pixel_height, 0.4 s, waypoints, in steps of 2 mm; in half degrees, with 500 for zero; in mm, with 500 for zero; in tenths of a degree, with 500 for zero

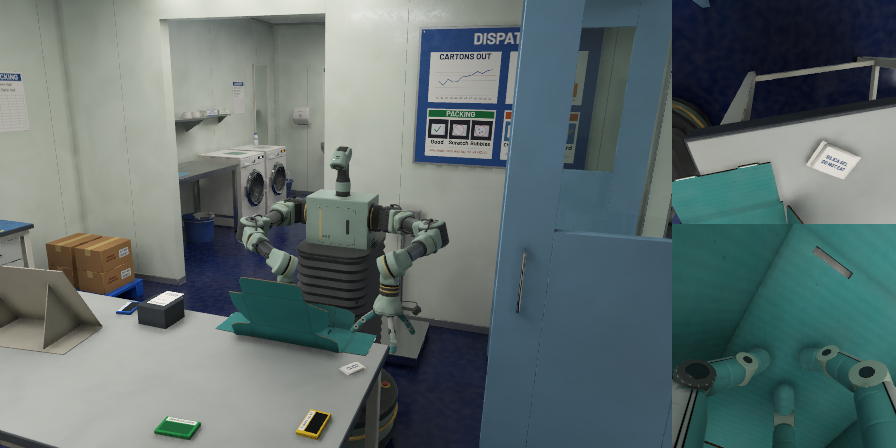R -161 801 1557, 0 100 0, 28 0 96, 28, tips 0 -22 147, 19 11 147, -19 11 147. L 164 746 1383, -4 99 -14, 8 -13 -99, 142, tips 0 109 127, 95 -55 129, -96 -55 128. Base. Camera 1619, 0 26 97, 100 -1 0

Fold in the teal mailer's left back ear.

R285332403501500500508t500500500i504505503m496503502 L364364414484518502500t500500500i500500500m500500500 B500500500
